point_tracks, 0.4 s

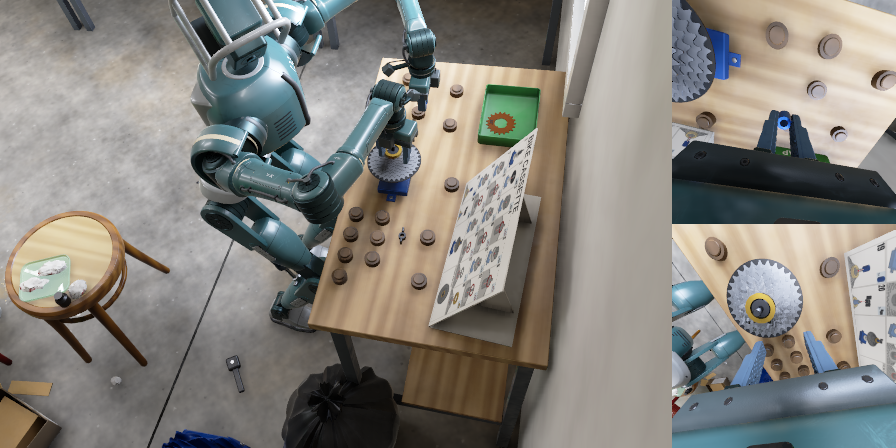R 142 -169 1619, 13 52 84, 89 31 -33, 54. L 231 -321 1767, 14 54 83, 24 -83 50, 17. Base. Camera 1462, -13 -53 -84
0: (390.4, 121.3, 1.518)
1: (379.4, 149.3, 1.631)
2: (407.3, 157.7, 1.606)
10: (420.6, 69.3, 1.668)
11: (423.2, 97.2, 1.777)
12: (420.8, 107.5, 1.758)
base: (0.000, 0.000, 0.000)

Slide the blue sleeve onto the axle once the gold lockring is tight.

0: (394.9, 158.4, 1.521)
1: (384.2, 195.0, 1.616)
2: (410.3, 181.4, 1.627)
10: (406.1, 80.4, 1.604)
11: (409.4, 109.6, 1.712)
12: (407.1, 118.6, 1.696)
